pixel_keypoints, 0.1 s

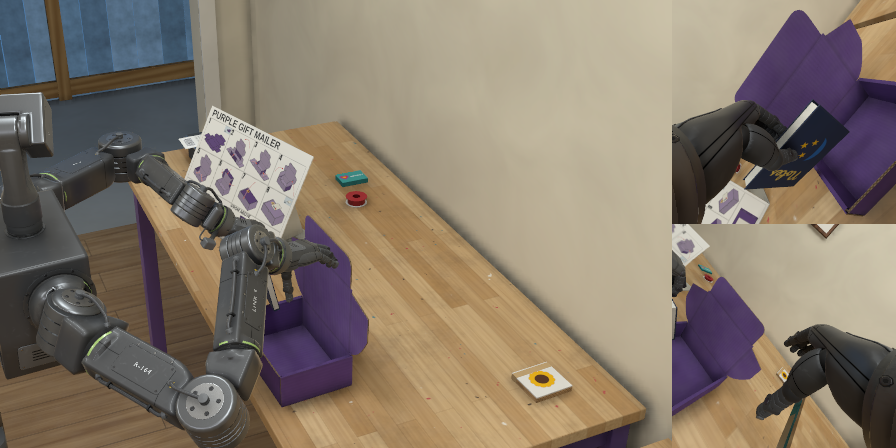R -53 99 1813, 23 70 68, 64 -63 43, 81, tips 12 -10 103, 18 89 104, 3 89 105, -11 90 102, -23 85 87. L -162 78 2099, 16 77 61, -95 28 -11, 9, tips 12 -27 104, 18 -48 105, 3 -48 105, -11 -47 102, -23 -46 91. Base. Camera 2118, 0 -87 -50

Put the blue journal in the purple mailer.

R453511500452607500488553500t500500500i500500501m500500500r500499500l499503498 L432521488441588489450582489t503474489i499517492m500505498r501503498l500500500 B500500500
